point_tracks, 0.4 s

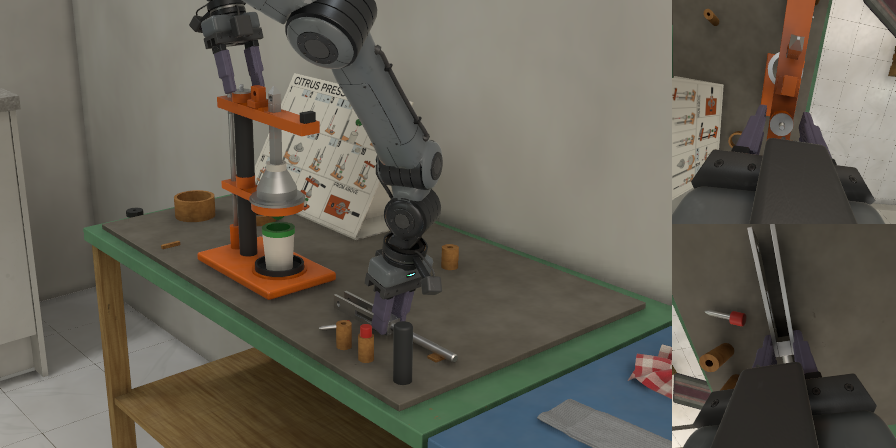R 85 156 1567, -14 84 52, 80 -21 57, 27. L -165 -251 1740, 21 98 6, -80 21 -56, 48. Base. Camera 1467, -1 -94 -33
0: (401.1, 258.5, 1.504)
1: (376.5, 323.7, 1.553)
2: (398.9, 315.8, 1.580)
10: (228.2, 16.9, 1.733)
11: (226.4, 85.4, 1.720)
12: (258.9, 80.6, 1.759)
base: (0.000, 0.000, 0.000)

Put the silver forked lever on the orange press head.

0: (401.1, 256.2, 1.503)
1: (383.1, 319.1, 1.560)
2: (392.6, 315.8, 1.571)
10: (224.2, 5.6, 1.736)
11: (222.4, 73.9, 1.723)
12: (254.9, 69.4, 1.762)
